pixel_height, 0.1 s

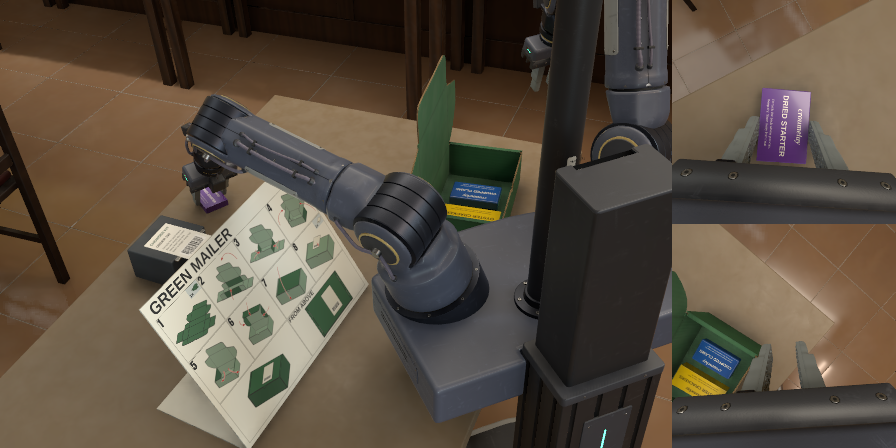R 368 871 1470, -6 97 25, 95 -2 32, 26. L -369 1071 1420, -22 91 35, 85 0 52, 54. Base. Camera 1093, -5 64 77, 100 8 0

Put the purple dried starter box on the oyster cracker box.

R542081223500500500500 L207184047500500500494
